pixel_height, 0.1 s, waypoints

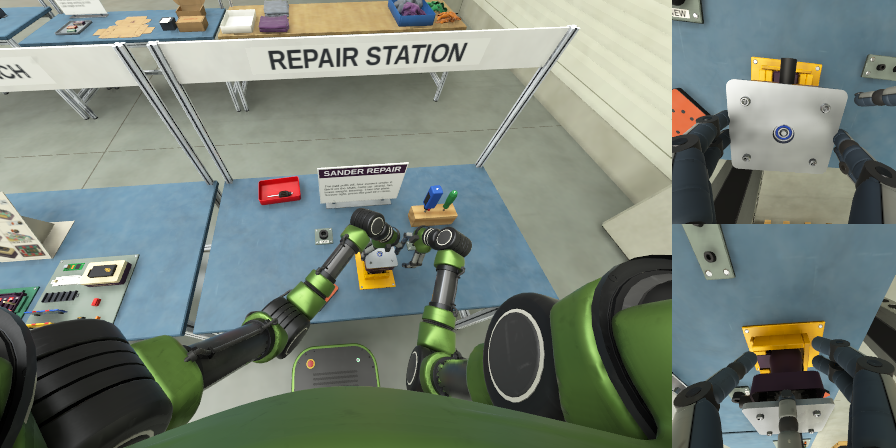R 258 823 376, -30 95 -4, 12 0 -99, 60, tips 0 -39 146, 12 38 147, -12 38 147. L 159 792 366, 0 100 1, 100 -1 9, 108, tips 0 62 146, 12 -63 147, -12 -63 148. Base. Head -4 58. Camera 944, 0 85 53, 100 0 0

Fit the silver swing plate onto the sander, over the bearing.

R414244161500499500506t500497500i500503500m500503500 L379252152500499500486t500471501i500525502m500524502 B500500500 E497501
